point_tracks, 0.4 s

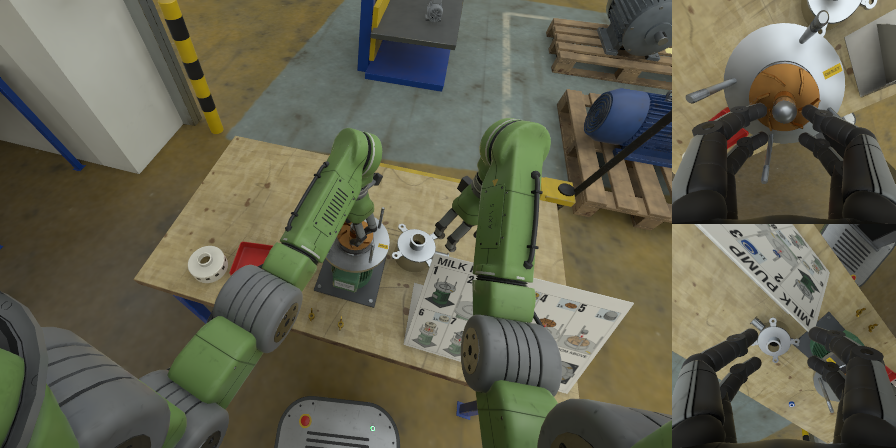R 274 22 696, 0 56 83, -88 40 -27, 54, tips 18 -35 147, 18 35 147, -18 35 146, -18 -35 147. L 36 14 774, 0 56 83, 70 59 -40, 37, tips 18 26 147, 18 -26 146, -18 -26 147, -18 26 147. Base. Head 6 56. Camera 1655, 0 -56 -83
0: (480.0, 198.9, 0.597)
1: (471.9, 226.2, 0.706)
2: (446.0, 239.7, 0.686)
3: (0.018, -0.035, 0.147)
4: (0.018, 0.035, 0.147)
5: (-0.018, 0.035, 0.146)
6: (-0.018, -0.035, 0.147)
10: (351.8, 198.2, 0.675)
11: (358.2, 235.8, 0.763)
12: (341.7, 221.9, 0.786)
13: (0.018, 0.026, 0.147)
14: (0.018, -0.026, 0.146)
15: (-0.018, -0.026, 0.147)
16: (-0.018, 0.026, 0.147)
base: (0.000, 0.000, 0.000)
head: (0.097, 0.975)

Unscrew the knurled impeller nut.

0: (480.0, 198.9, 0.597)
1: (472.0, 226.2, 0.706)
2: (446.0, 239.8, 0.686)
3: (0.019, -0.035, 0.146)
6: (-0.018, -0.036, 0.147)
10: (351.9, 198.0, 0.675)
11: (353.9, 232.0, 0.769)
12: (345.7, 225.3, 0.780)
13: (0.018, 0.014, 0.147)
14: (0.018, -0.015, 0.146)
15: (-0.018, -0.015, 0.147)
16: (-0.018, 0.015, 0.147)
